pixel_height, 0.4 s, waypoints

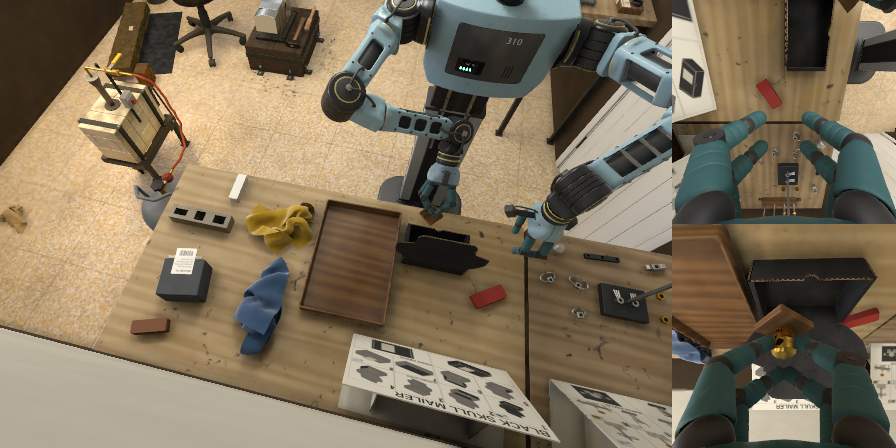R 268 880 497, -15 77 -62, 97 0 -24, 18, tips 19 -17 130, 19 18 131, -19 6 127, -19 -6 127. L 431 765 348, 0 100 0, 24 0 97, 36, tips 19 26 131, 19 -26 131, -19 -26 131, -19 26 131. Base. Camera 1054, -1 89 46, 100 1 0

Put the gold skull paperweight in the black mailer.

R440239098493499501485t500512496i501479491m500492496r500508496 L509250221500499500501t500499500i500500500m500500500r500500500 B500500500
